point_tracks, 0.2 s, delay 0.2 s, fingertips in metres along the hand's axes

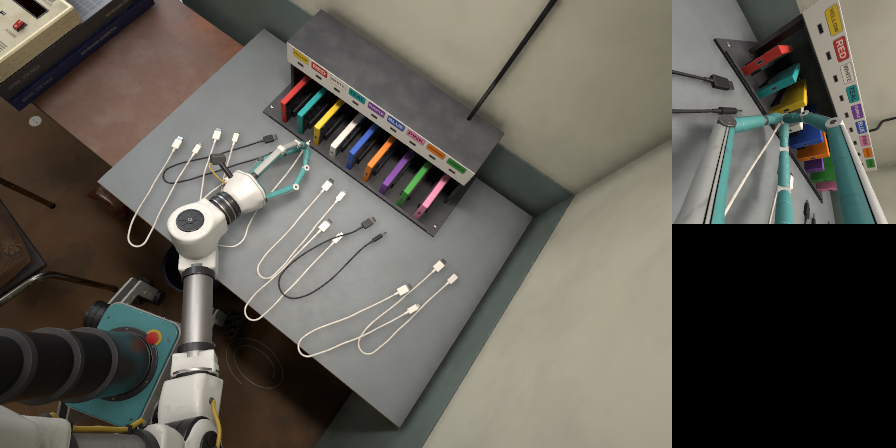R -71 -160 881, 63 -60 49, 74 29 -60, 2, tips 0 -9 198, 4 2 198, -7 4 199. Base. Camera 841, 8 -31 -95
0: (261.3, 178.6, 0.823)
1: (298.4, 147.0, 0.888)
2: (305.5, 148.8, 0.875)
3 thumb: (0.000, -0.009, 0.198)
4 index: (0.004, 0.002, 0.198)
5 middle: (-0.007, 0.004, 0.199)
base: (0.000, 0.000, 0.000)

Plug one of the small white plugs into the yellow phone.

0: (261.8, 178.3, 0.824)
1: (298.9, 146.6, 0.888)
2: (305.5, 148.3, 0.876)
3 thumb: (-0.001, 0.003, 0.194)
4 index: (-0.001, -0.002, 0.196)
5 middle: (0.006, -0.008, 0.193)
